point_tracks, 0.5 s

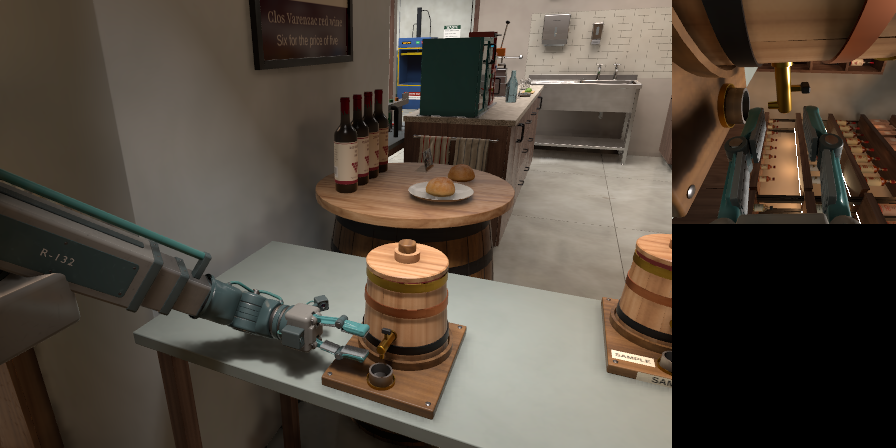R 39 202 790, 90 14 -41, 1 -95 -31, 36. Base. Camera 557, -2 -93 -36
0: (296.9, 325.0, 0.839)
1: (357.5, 355.2, 0.798)
2: (358.2, 326.8, 0.781)
base: (0.000, 0.000, 0.000)

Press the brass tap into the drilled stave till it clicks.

0: (279.0, 282.9, 0.856)
1: (337.2, 318.8, 0.821)
2: (337.7, 272.9, 0.794)
